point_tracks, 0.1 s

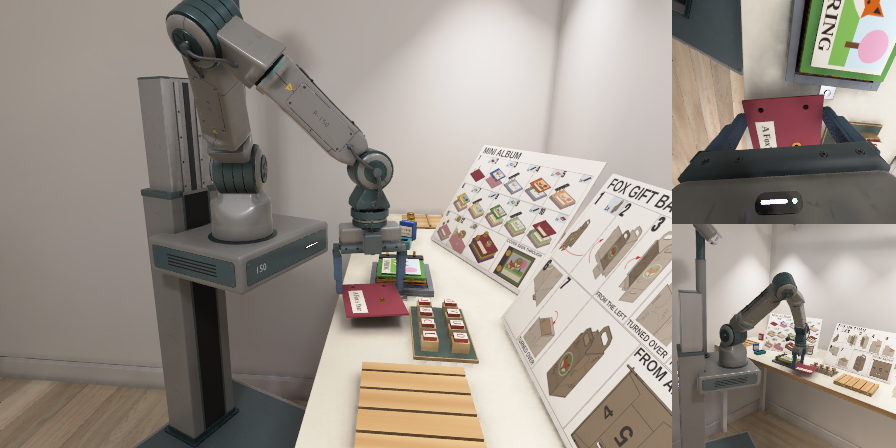R 64 117 849, 2 96 26, 100 -4 7, 105. Base. Camera 370, 0 -97 -26
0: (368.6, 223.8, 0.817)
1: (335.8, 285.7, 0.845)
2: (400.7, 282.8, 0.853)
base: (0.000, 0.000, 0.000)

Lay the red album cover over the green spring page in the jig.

0: (380.8, 207.1, 0.835)
1: (349.9, 267.2, 0.867)
2: (409.3, 266.4, 0.868)
